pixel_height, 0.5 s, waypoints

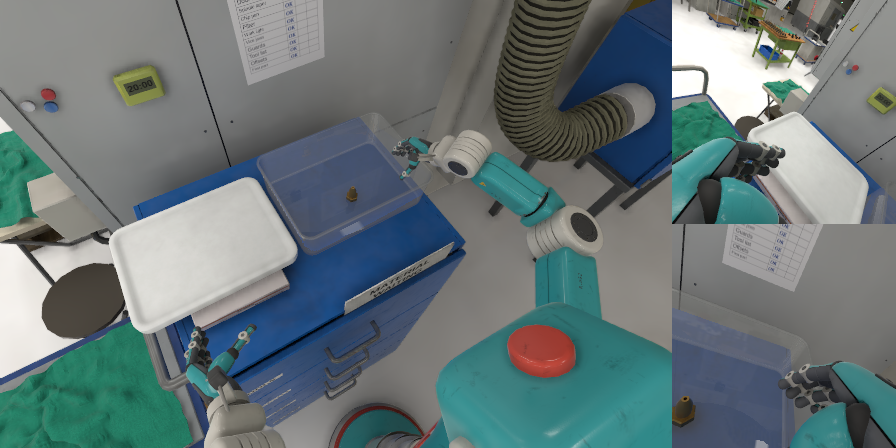R 146 578 493, -47 88 0, -12 -6 99, 51, tips 10 1 82, 14 61 83, 3 61 82, -8 61 80, -18 62 71. L -126 470 124, 14 29 95, 93 -37 -3, 63, tips 10 8 81, 14 -69 82, 3 -70 83, -8 -70 80, -19 -69 68. Camera 707, 3 86 52, 100 -3 0

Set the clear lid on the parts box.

R437176094497523538500t500500500i500500500r500501499l500500500 L223331237500500500500
